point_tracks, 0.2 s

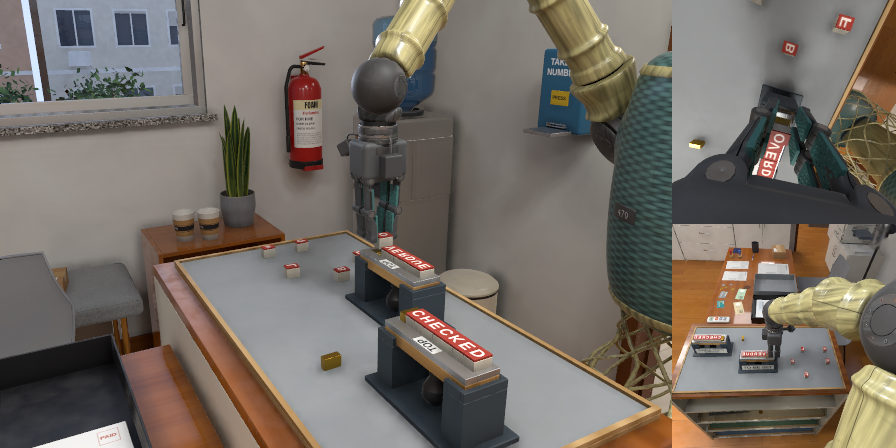R 69 6 986, 1 95 31, 89 -15 44, 25. Camera 445, -1 -95 -31
0: (377.2, 155.9, 0.949)
1: (364.6, 228.4, 0.977)
2: (387.4, 224.4, 0.996)

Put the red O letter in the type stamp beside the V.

0: (377.8, 159.3, 0.951)
1: (371.5, 230.7, 0.982)
2: (381.6, 229.0, 0.991)
